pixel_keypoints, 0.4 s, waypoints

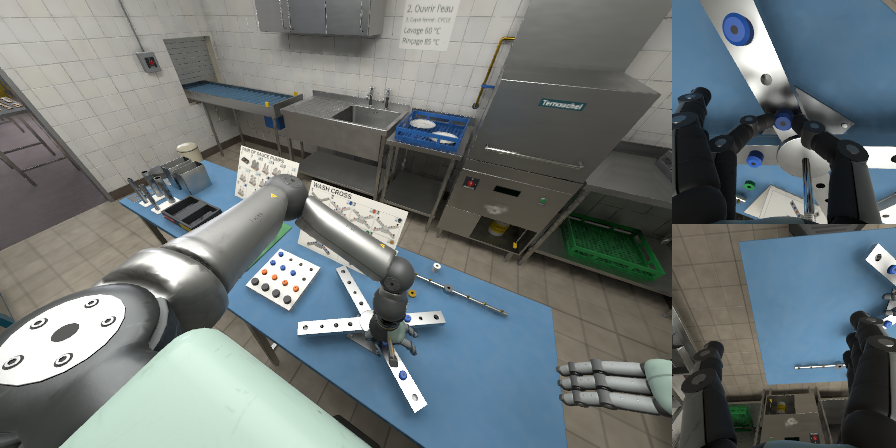R 452 291 346, 0 73 69, -86 -34 37, 126, tips 0 -75 145, 23 74 147, 0 74 147, -23 74 147. L 143 345 657, 10 73 68, -99 2 12, 14, tips 0 16 143, 23 -79 145, 0 -16 146, -23 -89 140. Base. Head 30 43. Camera 786, 0 -73 -69

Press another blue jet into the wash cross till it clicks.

R869756503854828503730736503t500500500i500500500m500500500r500500500 L550650513544675510550676513t500474486i500501500m500541475r500506504 B500500500
